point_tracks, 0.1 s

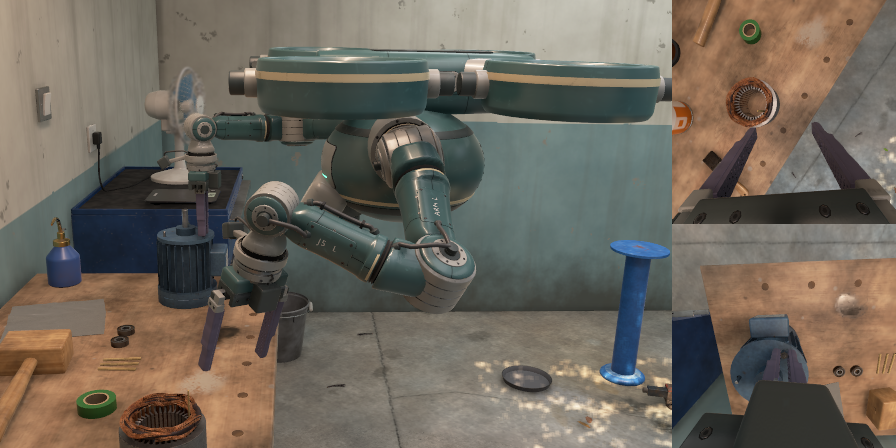R -299 12 1587, -2 96 26, -7 26 -96, 10. L -140 180 975, -27 87 42, 76 -8 64, 80. Camera 612, 2 -96 -26
0: (200.5, 176.0, 1.555)
1: (203.7, 226.6, 1.601)
2: (200.5, 230.2, 1.572)
10: (252.6, 280.5, 0.925)
11: (263.7, 346.2, 1.007)
12: (201.9, 360.3, 0.942)

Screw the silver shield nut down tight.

0: (200.5, 176.0, 1.555)
1: (205.2, 227.4, 1.595)
2: (199.0, 229.3, 1.579)
10: (252.6, 280.4, 0.925)
11: (263.7, 346.1, 1.007)
12: (201.9, 360.3, 0.942)
